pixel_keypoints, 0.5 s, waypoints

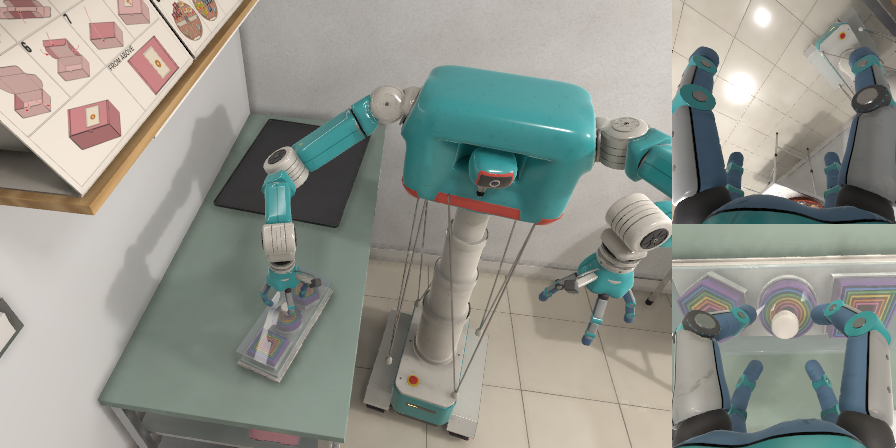R -124 186 1184, 0 72 69, -95 22 -23, 66, tips 0 -40 123, 39 0 123, 0 39 123, -39 0 123. L 457 151 867, -1 72 70, -95 -23 23, 126, tips 0 73 123, 73 0 123, 0 -73 123, -73 0 123. Base. Camera 1929, 1 -72 -69

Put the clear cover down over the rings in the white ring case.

R451522470472566473435581471t500500500i501500500m500500500r499500500 Lr500500500 B500500500
